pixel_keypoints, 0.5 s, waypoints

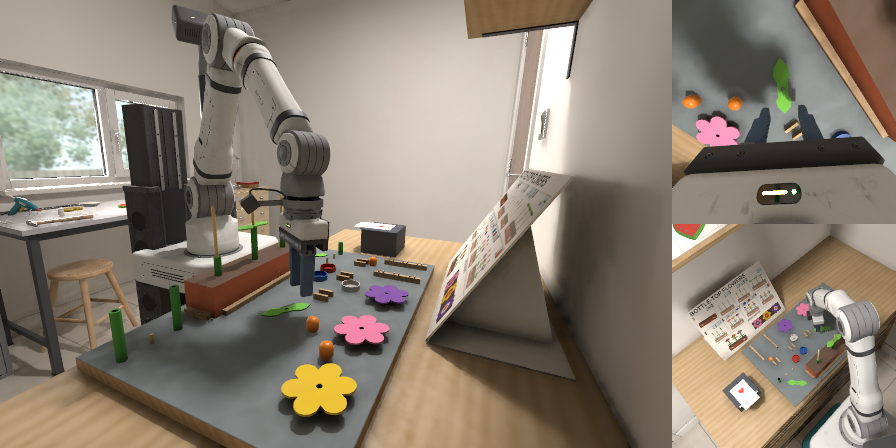R -62 106 543, -4 98 20, -46 -19 86, 40. Camera 281, 2 -98 -21

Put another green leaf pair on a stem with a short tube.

R467516513
